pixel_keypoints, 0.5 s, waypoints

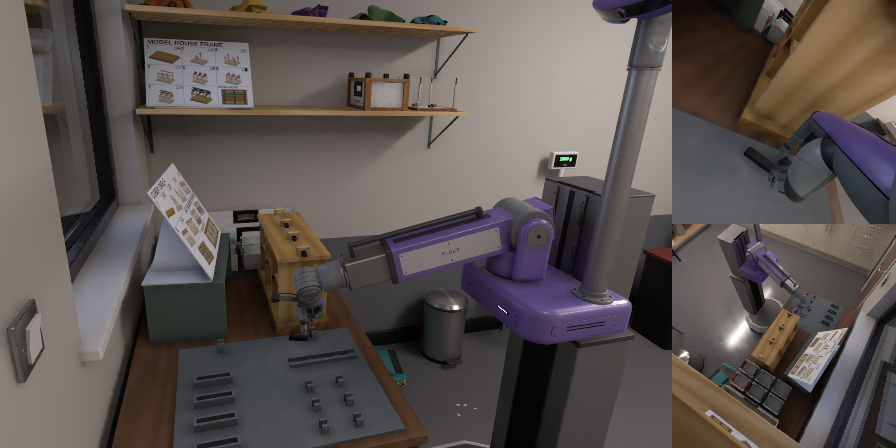R -92 307 1325, -2 95 31, 0 -31 95, 10, tips 15 27 122, 15 68 123, 6 37 87, -9 31 78, -18 32 70. Base. Camera 757, 3 -95 -31

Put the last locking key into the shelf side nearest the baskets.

R468610506468667510468662503t500508500i501493499m500500500r500500500l500500501
